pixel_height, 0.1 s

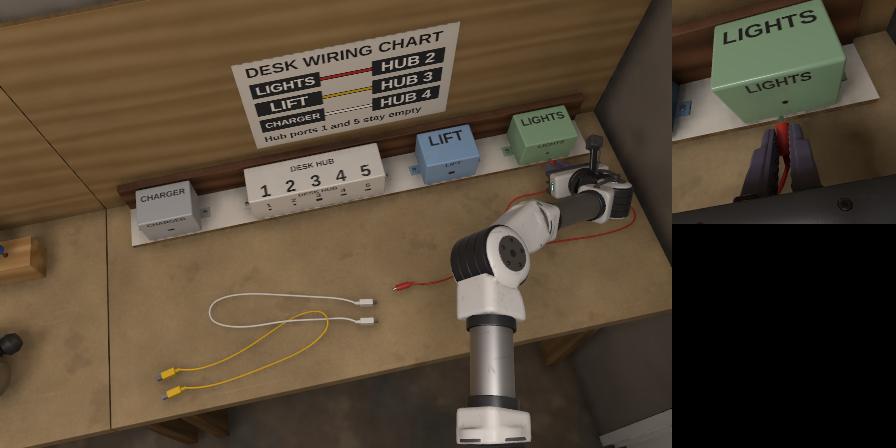R 407 1115 686, -15 67 73, 98 0 20, 11. Base. Camera 1180, -6 89 45, 100 6 0

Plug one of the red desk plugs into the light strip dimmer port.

R553164056500501499489 B500500500
